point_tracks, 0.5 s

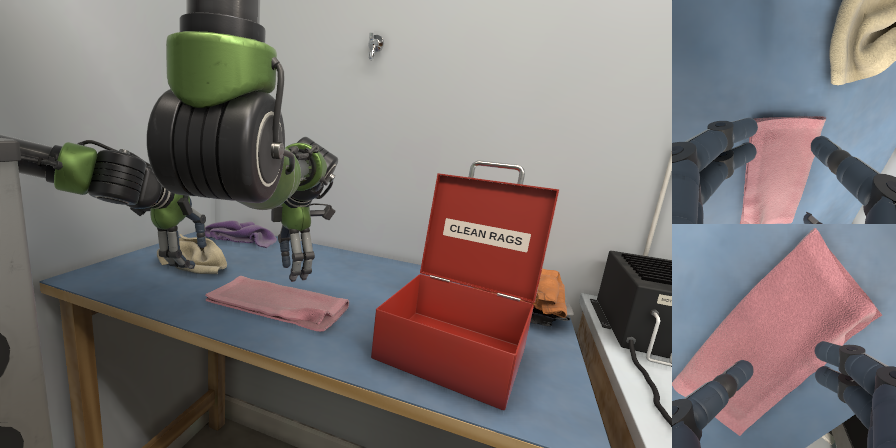R -90 89 842, -6 96 28, 45 28 -85, 51, tips 0 -35 146, 12 34 147, -12 33 147. L -297 57 845, 16 78 60, 28 -62 73, 44, tips 0 31 145, 12 -30 147, -12 -30 147. Base. Camera 397, 7 -97 -25
0: (293.5, 209.8, 0.808)
1: (285.4, 259.8, 0.872)
2: (297.9, 272.3, 0.812)
3: (0.000, -0.035, 0.146)
4: (0.012, 0.034, 0.147)
5: (-0.012, 0.033, 0.147)
10: (168.5, 203.6, 0.773)
11: (200.2, 240.4, 0.868)
12: (183.6, 261.1, 0.821)
13: (0.000, 0.031, 0.145)
14: (0.012, -0.030, 0.147)
15: (-0.012, -0.030, 0.147)
base: (0.000, 0.000, 0.000)

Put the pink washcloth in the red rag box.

0: (283.0, 212.7, 0.824)
1: (269.5, 263.1, 0.878)
2: (292.4, 272.9, 0.834)
5: (-0.012, 0.034, 0.147)
10: (168.5, 203.7, 0.773)
11: (200.2, 240.5, 0.868)
12: (183.7, 261.1, 0.821)
14: (0.012, -0.031, 0.147)
15: (-0.012, -0.031, 0.147)
